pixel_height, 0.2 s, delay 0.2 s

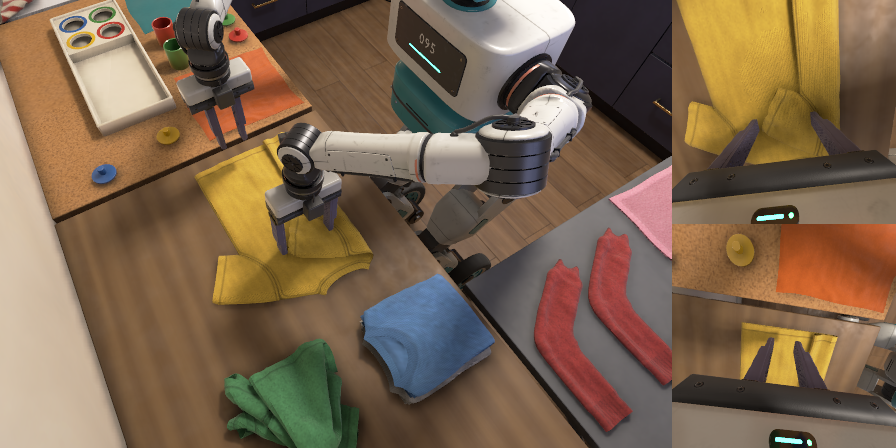R -227 721 650, 0 100 0, 85 0 53, 37. L -67 784 444, -4 100 -3, 85 5 52, 95. Base. Camera 808, -1 86 52, 100 1 0

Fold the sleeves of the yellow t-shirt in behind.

R231136087500500500500 L297230056501500497480 B500500500
